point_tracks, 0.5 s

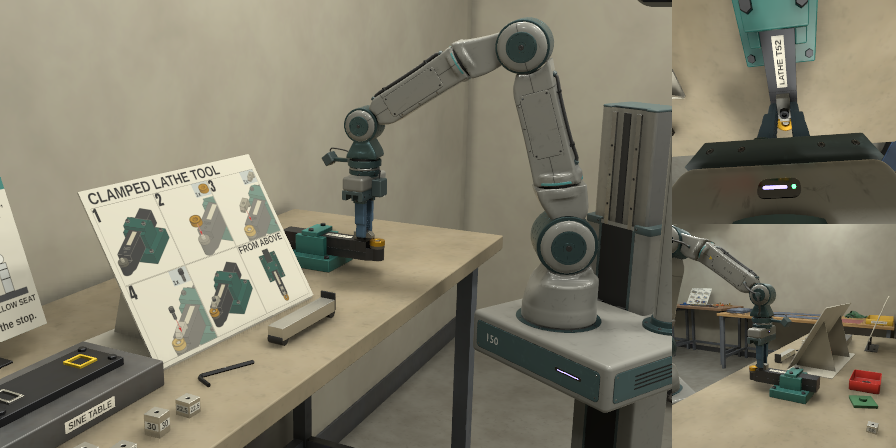R 59 13 1784, 0 97 25, 48 -22 85, 17. Base. Camera 1388, 0 -97 -25
0: (363.5, 172.9, 1.754)
1: (359.2, 231.1, 1.768)
2: (367.2, 227.1, 1.799)
base: (0.000, 0.000, 0.000)

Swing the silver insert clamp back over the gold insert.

0: (364.6, 173.5, 1.753)
1: (361.0, 231.3, 1.770)
2: (367.5, 228.1, 1.796)
base: (0.000, 0.000, 0.001)
